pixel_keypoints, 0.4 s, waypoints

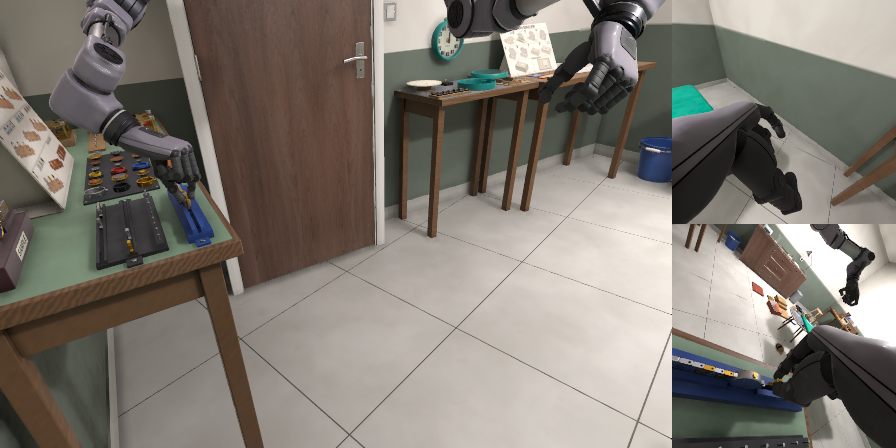R -281 -56 739, 21 92 35, 97 -23 3, 0, tips 15 36 125, 21 53 126, 5 43 72, -11 40 64, -27 37 58. L 311 -166 574, -58 68 45, 3 -53 85, 32, tips 15 -14 109, 24 -79 111, 5 -43 74, -11 -40 66, -27 -38 59. Base. Camera 1197, -6 -88 -47

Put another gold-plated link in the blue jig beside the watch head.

R327363506344460504357456504t500501500i500498499m500500500r500500500l500500501 L786218500703320504720337497t500500500i500500500m500500500r500500499l500500500 B500500500
